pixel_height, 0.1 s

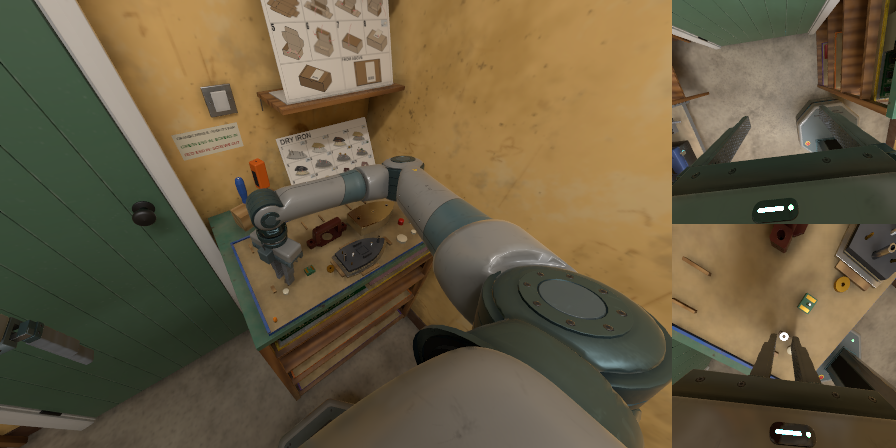R -146 568 359, 0 100 0, 84 0 -54, 28. L -532 479 89, 0 100 0, 83 0 56, 128. Base. Head -34 44. Camera 621, 0 70 71, 100 0 0

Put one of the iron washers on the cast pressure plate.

R286280031500500500500 L035380142500500500500 B500500500
